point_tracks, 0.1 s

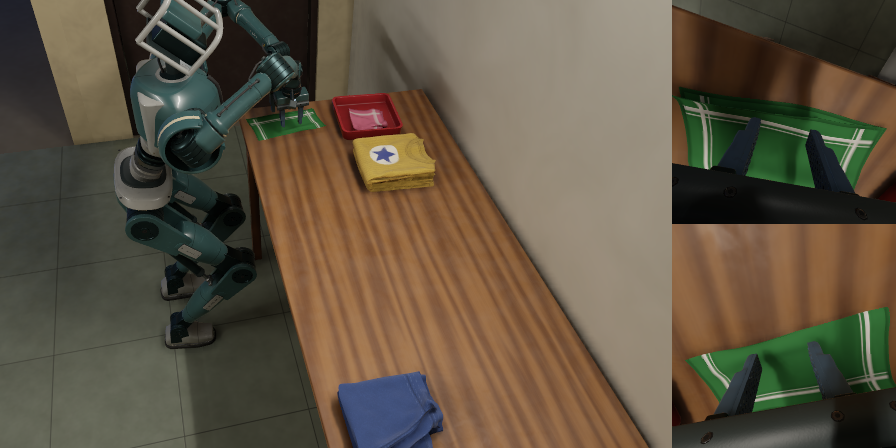R -155 -355 2228, -5 68 73, -94 21 -26, 50. L -196 -418 2292, -2 76 66, 94 -22 28, 49. Base. Camera 1384, 5 -70 -71
0: (290.3, 91.6, 2.141)
1: (300.0, 118.8, 2.237)
2: (280.6, 122.2, 2.219)
10: (278.8, 75.2, 2.213)
11: (289.4, 104.1, 2.301)
12: (270.8, 107.4, 2.282)
base: (0.000, 0.000, 0.000)

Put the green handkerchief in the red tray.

0: (290.3, 91.9, 2.141)
1: (300.0, 119.0, 2.238)
2: (280.6, 122.4, 2.220)
10: (278.8, 75.4, 2.214)
11: (289.3, 104.3, 2.302)
12: (270.8, 107.5, 2.283)
